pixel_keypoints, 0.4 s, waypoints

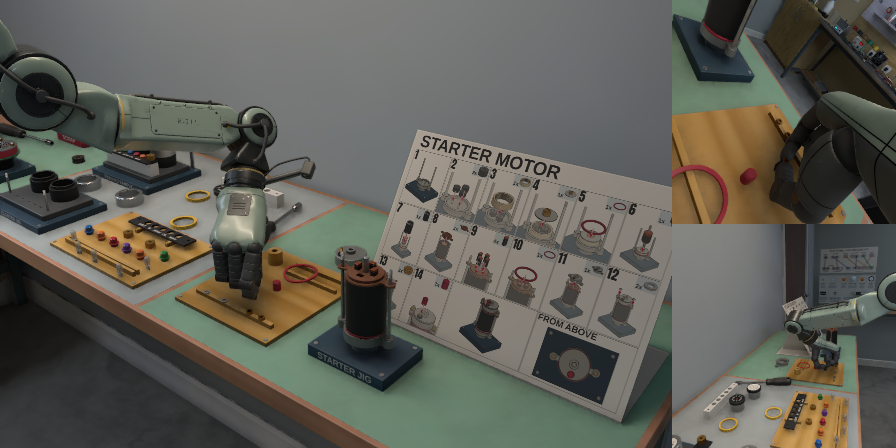R -133 109 1094, -1 94 34, -9 34 -94, 0, tips 22 44 128, 25 68 131, 8 53 79, -14 50 71. Base. Camera 580, -1 -91 -42

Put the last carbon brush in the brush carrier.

R439409366454518391457528390t501508496i501493496m500500497r500501497 B500500500
